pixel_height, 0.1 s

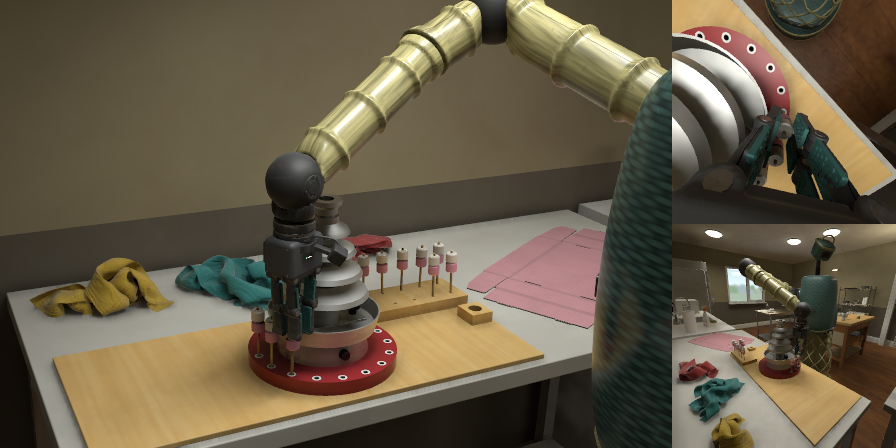R -49 588 1217, 0 100 0, -58 0 -81, 19. Base. Camera 715, 1 33 94, 100 -3 0

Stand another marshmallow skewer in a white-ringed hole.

R292323125500500500496 B500500500
